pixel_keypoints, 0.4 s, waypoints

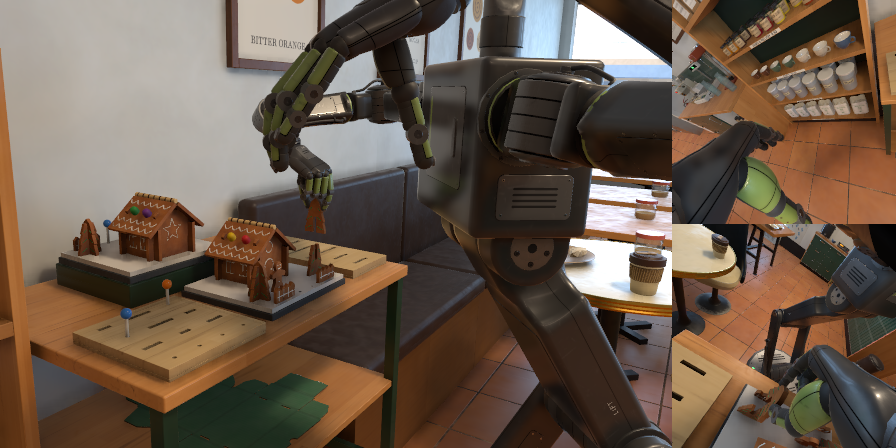R -44 -44 1304, 3 94 34, 85 15 -51, 14, tips 15 26 124, 15 65 125, 7 45 62, -10 43 56, -22 42 51. L 14 -56 466, -2 97 22, 99 -1 14, 96, tips 15 12 123, 21 -106 124, 4 -106 125, -13 -107 122, -28 -104 102. Base. Camera 1236, 2 -97 -22

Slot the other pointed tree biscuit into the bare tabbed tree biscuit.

R477405509475481507483483512t500507499i501492498m500500500r500500500l501499501 L521159500 B500500500
